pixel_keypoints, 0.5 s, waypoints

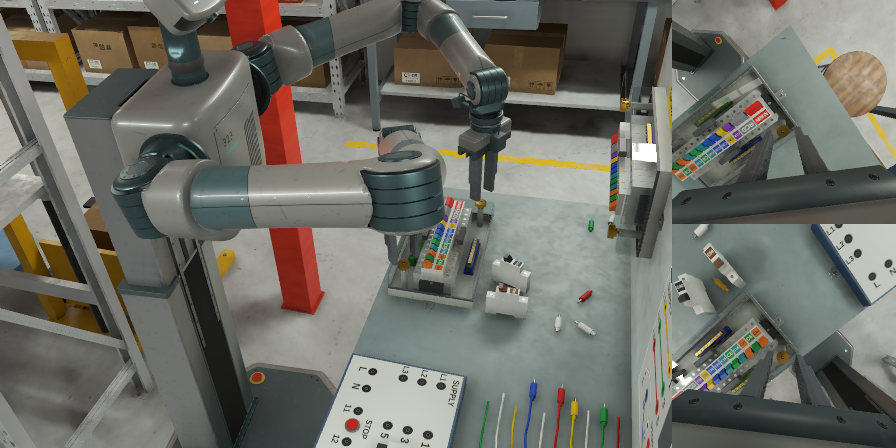R 140 61 1338, 9 79 60, -92 31 -26, 39. L 336 -78 1490, 9 79 60, 73 -47 50, 40. Base. Camera 977, -9 -79 -61

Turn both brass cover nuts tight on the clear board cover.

R567485402583553409556569406 L649313528646372532648392522 B500500500
